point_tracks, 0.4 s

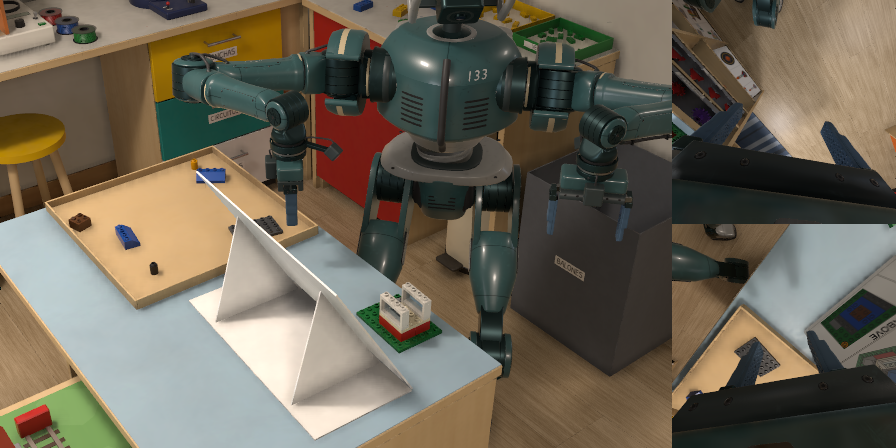R -85 -28 1798, 1 84 55, 6 55 -84, 62. L 448 10 1693, 0 83 55, 98 10 -15, 110. Base. Camera 1079, 0 -83 -55
0: (288.2, 153.2, 1.732)
1: (290.0, 197.0, 1.832)
2: (291.1, 219.9, 1.764)
10: (593.9, 171.2, 1.626)
11: (621.0, 232.3, 1.683)
12: (547.2, 225.2, 1.702)
base: (0.000, 0.000, 0.000)

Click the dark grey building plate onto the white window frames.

0: (256.5, 144.3, 1.791)
1: (253.7, 187.5, 1.889)
2: (265.6, 208.2, 1.825)
10: (593.8, 171.2, 1.626)
11: (621.1, 232.3, 1.683)
12: (547.2, 225.2, 1.702)
